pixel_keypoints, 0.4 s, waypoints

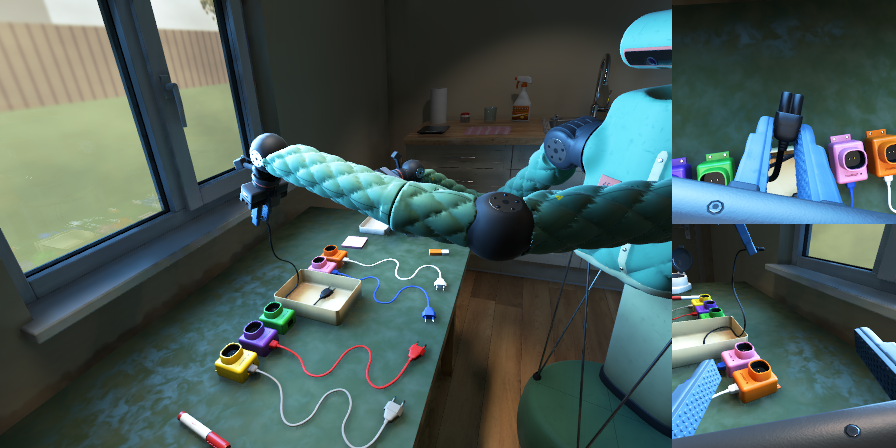R 108 -119 1243, -83 35 -43, -55 -56 62, 110. L -199 -14 961, -24 71 67, 70 -35 62, 19. Camera 603, -9 -91 -40

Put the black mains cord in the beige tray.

R557431499542461499519433499 L440494478438542471432546482
